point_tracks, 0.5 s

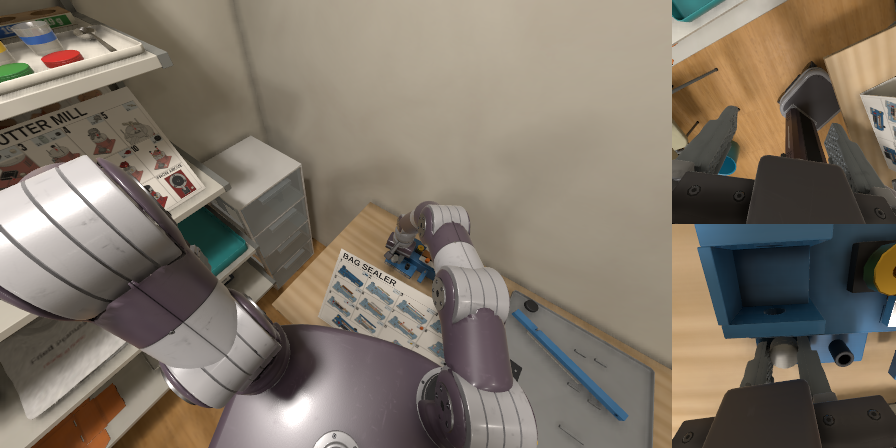R 238 135 972, 0 60 80, 85 41 -31, 28. L -349 117 555, -1 60 80, 96 -21 17, 94. Base. Camera 904, 0 -60 -80
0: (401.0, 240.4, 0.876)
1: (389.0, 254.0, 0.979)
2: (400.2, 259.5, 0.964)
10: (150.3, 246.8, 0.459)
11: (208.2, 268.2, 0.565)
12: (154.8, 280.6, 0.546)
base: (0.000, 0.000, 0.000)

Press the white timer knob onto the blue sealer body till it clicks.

0: (401.0, 240.1, 0.874)
1: (387.3, 252.9, 0.980)
2: (402.1, 260.2, 0.960)
10: (149.7, 247.2, 0.458)
11: (207.8, 268.6, 0.564)
12: (154.3, 281.1, 0.545)
